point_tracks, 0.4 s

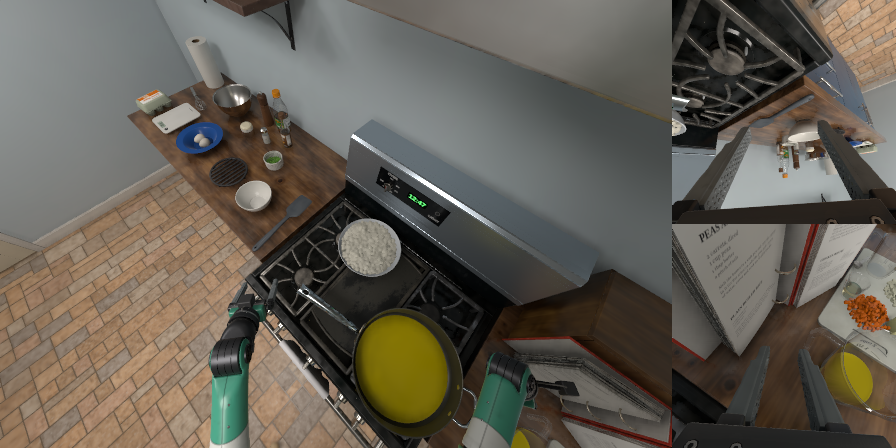R 506 440 582, 64 56 53, -27 80 -53, 34. L -228 183 672, -9 -32 94, -99 10 -6, 80. Base. Camera 841, 0 -47 -88
0: (520.0, 383.6, 0.519)
1: (527.5, 380.0, 0.597)
2: (531.4, 404.9, 0.568)
10: (247.8, 311.7, 0.559)
11: (242.1, 286.0, 0.669)
12: (275.9, 282.0, 0.675)
base: (0.000, 0.000, 0.000)

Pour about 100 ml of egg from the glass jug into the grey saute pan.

0: (541.9, 376.0, 0.509)
1: (546.1, 393.2, 0.569)
2: (538.9, 412.3, 0.547)
10: (247.9, 311.6, 0.559)
11: (242.2, 286.0, 0.670)
12: (275.9, 282.0, 0.675)
